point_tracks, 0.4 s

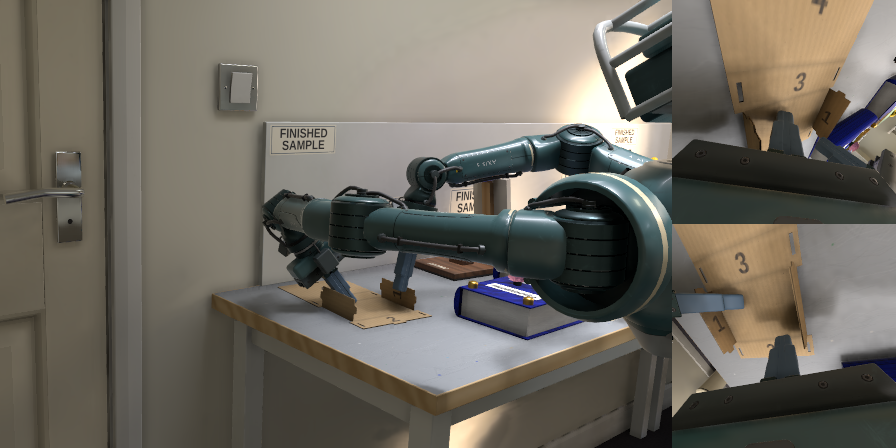R 119 111 1343, -23 97 4, 79 16 59, 0. L 24 140 1359, 57 78 25, 74 -62 27, 0. Base. Camera 404, 5 -98 -19
0: (414.5, 219.8, 1.338)
1: (395.5, 282.6, 1.337)
2: (403.5, 283.8, 1.349)
10: (310.6, 247.9, 1.328)
11: (351.6, 294.4, 1.361)
12: (343.7, 301.3, 1.356)
base: (0.000, 0.000, 0.000)

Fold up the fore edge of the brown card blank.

0: (412.5, 235.4, 1.258)
1: (400.4, 304.5, 1.259)
2: (415.9, 303.0, 1.279)
10: (310.7, 253.7, 1.330)
11: (351.1, 300.8, 1.362)
12: (343.0, 307.8, 1.356)
